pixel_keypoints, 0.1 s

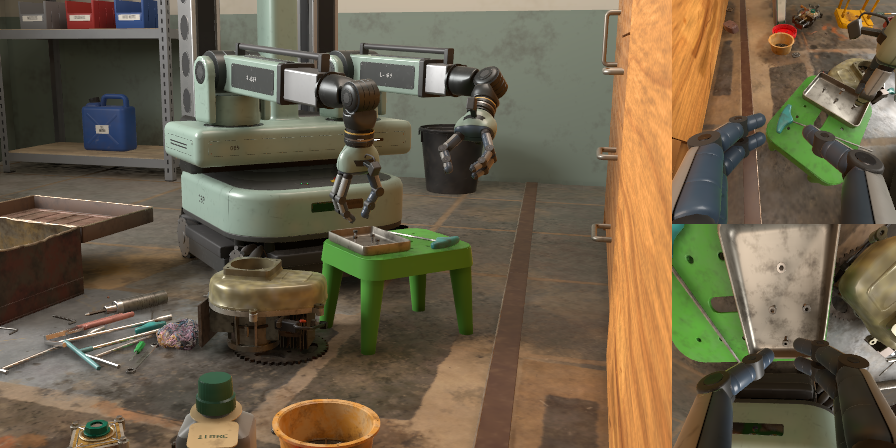R 44 -24 1699, -2 93 37, -89 16 -44, 21, tips 0 -20 146, 12 18 146, -12 18 146. L 263 -116 1710, -33 80 -50, -89 -9 45, 40, tips 0 29 145, 12 -28 147, -12 -28 147. Camera 585, 0 -98 -21

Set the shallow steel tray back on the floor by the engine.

R521380497527462496512466498t500500500i500500500m500500500 L639352500612414499636417501t500500500i500500500m500500500
